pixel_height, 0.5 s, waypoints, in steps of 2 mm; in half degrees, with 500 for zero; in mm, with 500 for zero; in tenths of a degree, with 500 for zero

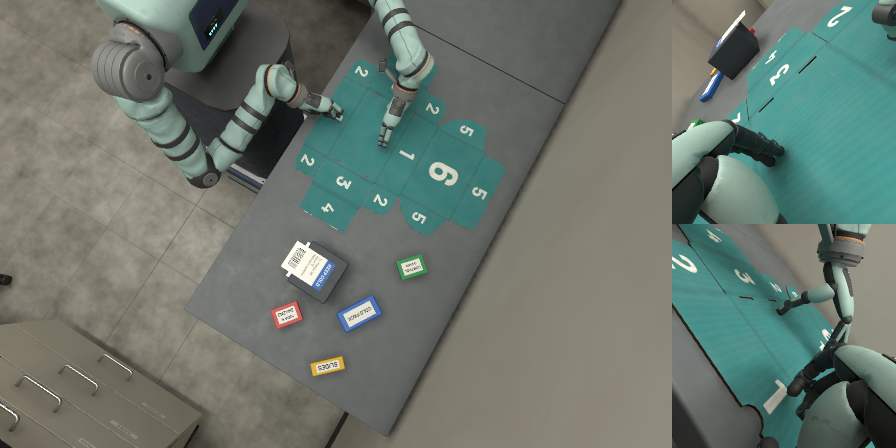R -28 1082 490, 21 98 -6, 94 -21 -26, 25, tips 13 13 90, 14 65 91, 5 37 62. L 140 1075 449, 0 100 -3, 35 3 94, 81, tips 13 11 102, 18 -89 104, 3 -89 105. Base. Camera 1888, 0 99 16, 100 0 0

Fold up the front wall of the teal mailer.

R332117406500500500491t500501500i500500500m500500500 L386128399503500500492t501495501m501511503 B500500500
